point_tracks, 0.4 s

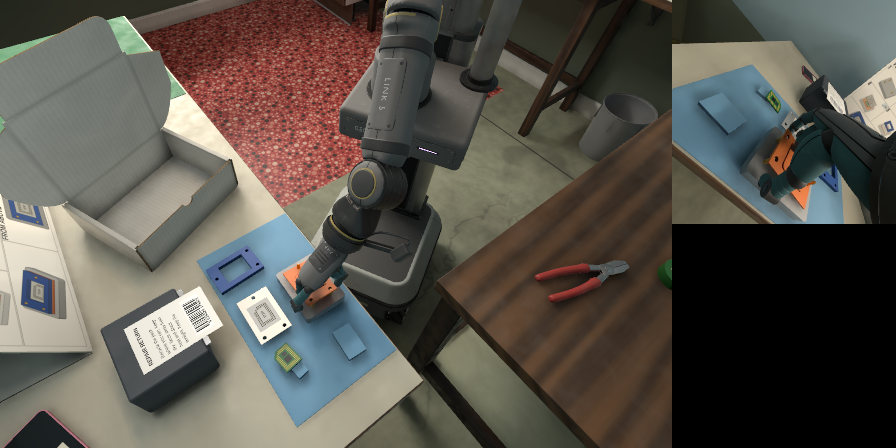R -27 116 627, -3 58 81, -80 47 -37, 43, tips 13 2 99, 13 77 100, 5 37 62. Base. Camera 604, 2 -58 -81
0: (317.6, 256.3, 0.530)
1: (333.6, 284.0, 0.639)
2: (302.0, 304.7, 0.616)
3: (0.013, 0.002, 0.099)
4: (0.013, 0.077, 0.100)
5: (0.005, 0.037, 0.062)
base: (0.000, 0.000, 0.000)

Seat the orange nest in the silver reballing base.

0: (308.8, 235.6, 0.519)
1: (330.4, 272.0, 0.623)
2: (297.6, 292.6, 0.600)
3: (0.013, 0.001, 0.099)
